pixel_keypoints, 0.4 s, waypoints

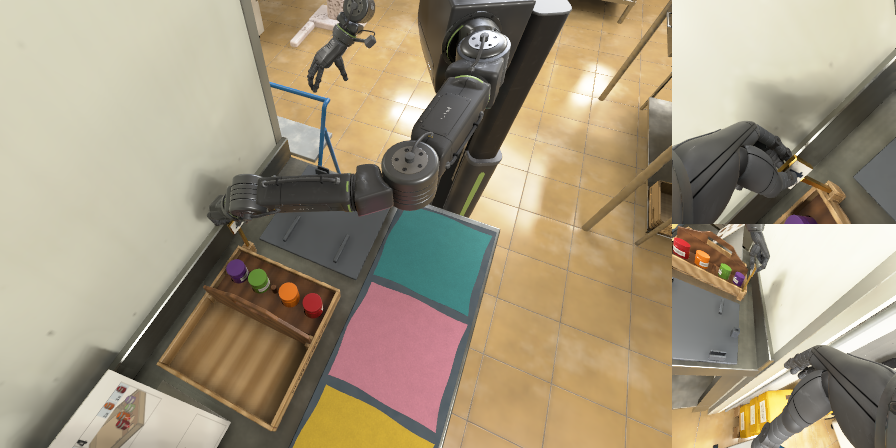R -17 -405 996, 3 52 85, -90 39 -20, 81, tips 13 -10 103, 18 89 104, 3 90 105, -11 90 102, -24 88 86. L -240 -8 822, 0 52 85, 88 41 -25, 3, tips 12 -31 104, 20 -47 105, 5 -46 105, -9 -36 47, -18 -35 43. Base. Camera 857, -3 -52 -85

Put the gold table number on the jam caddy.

R491229500 L385450506401497506397493504t502481492i497510496m499510495r500500500l500500500 B500500500
